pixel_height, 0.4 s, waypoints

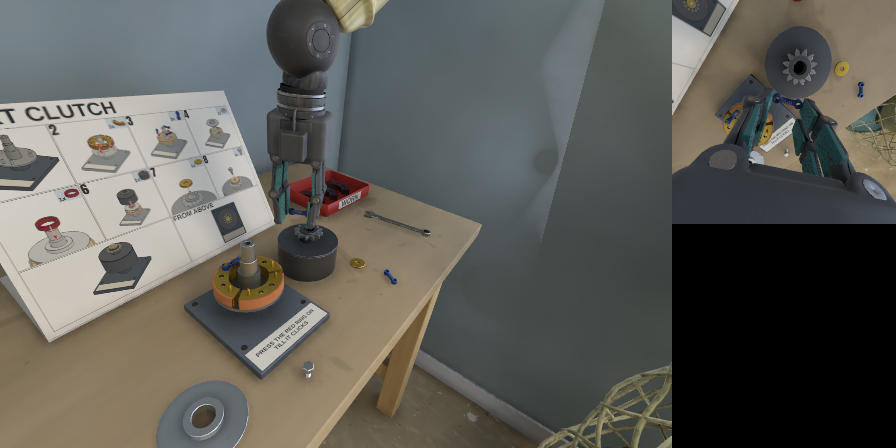R -37 231 435, 1 100 1, 99 -1 -14, 36. Camera 375, 5 50 86, 100 -10 0

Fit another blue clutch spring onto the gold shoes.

R239240152500500500497
